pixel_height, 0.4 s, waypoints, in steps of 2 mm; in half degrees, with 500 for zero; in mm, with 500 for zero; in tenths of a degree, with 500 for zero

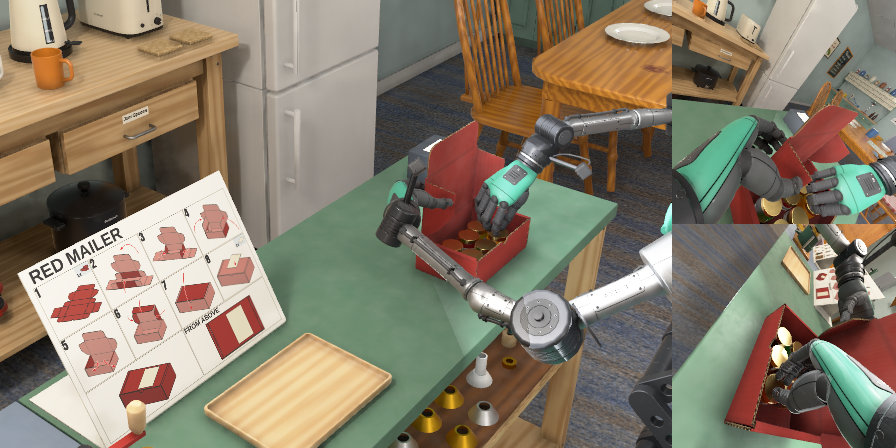R 345 923 1577, -15 98 15, -75 -1 -66, 10, tips 15 34 125, 21 60 126, 4 58 125, -12 59 121, -28 61 109. L 202 828 1528, 75 34 57, 60 0 -80, 50, tips 17 -14 125, 21 -79 125, 4 -79 126, -12 -79 122, -27 -81 109. Base. Camera 1805, 1 50 86, 100 -1 0

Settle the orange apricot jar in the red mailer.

R497231434501500498506t501499500i502511502m500500500r500500500l500500500 L432196487500500500496t498496499i500500500m501500500r500500500 B500500500
